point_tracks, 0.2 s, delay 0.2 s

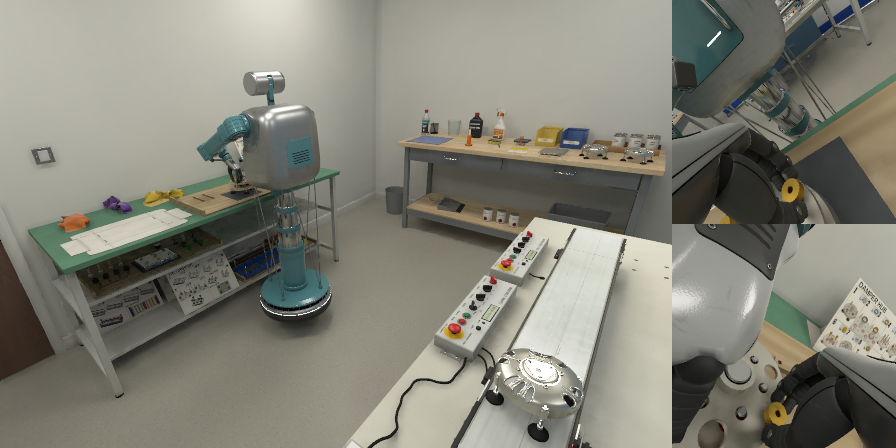R -566 -312 2322, 4 91 41, -44 -35 83, 22, tips 14 28 124, 24 65 125, 6 64 126. L -641 -277 2247, 5 91 41, -88 -15 44, 22, tips 15 -27 124, 25 -65 126, 6 -63 126. Base. Camera 739, -4 -91 -41
0: (247.0, 158.0, 2.273)
1: (250.4, 176.7, 2.305)
2: (248.9, 175.2, 2.339)
3: (0.014, 0.028, 0.124)
4: (0.024, 0.065, 0.125)
5: (0.006, 0.064, 0.126)
10: (232.1, 161.4, 2.198)
11: (232.7, 179.5, 2.257)
12: (237.7, 180.2, 2.238)
13: (0.015, -0.027, 0.124)
14: (0.025, -0.065, 0.126)
15: (0.006, -0.063, 0.126)
base: (0.000, 0.000, 0.000)

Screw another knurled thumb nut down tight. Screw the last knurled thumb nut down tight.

0: (246.8, 158.1, 2.273)
1: (250.5, 176.9, 2.300)
2: (248.6, 175.0, 2.343)
3: (0.015, 0.023, 0.124)
4: (0.024, 0.070, 0.125)
5: (0.006, 0.071, 0.126)
10: (232.0, 161.4, 2.198)
11: (231.8, 179.4, 2.259)
12: (238.2, 180.3, 2.235)
13: (0.015, -0.023, 0.124)
14: (0.024, -0.072, 0.125)
15: (0.007, -0.073, 0.124)
